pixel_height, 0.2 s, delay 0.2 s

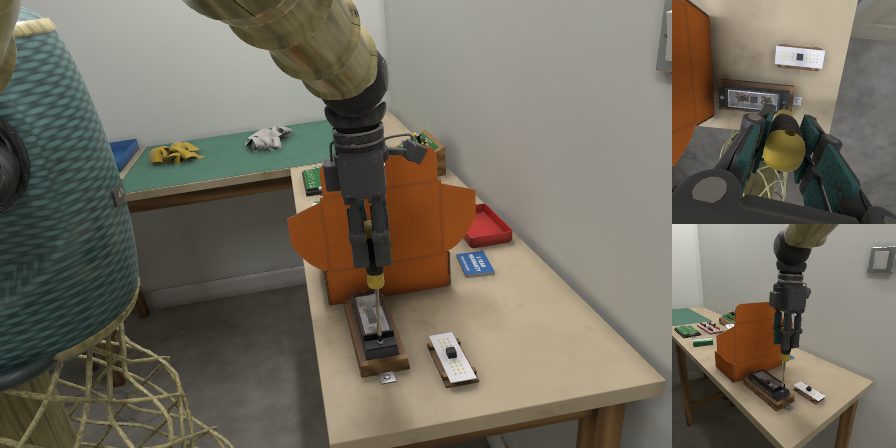R 9 338 642, 1 100 3, -7 3 -100, 31. Camera 549, -5 42 91, 99 12 0

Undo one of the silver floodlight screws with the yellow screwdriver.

R370242217498500501491
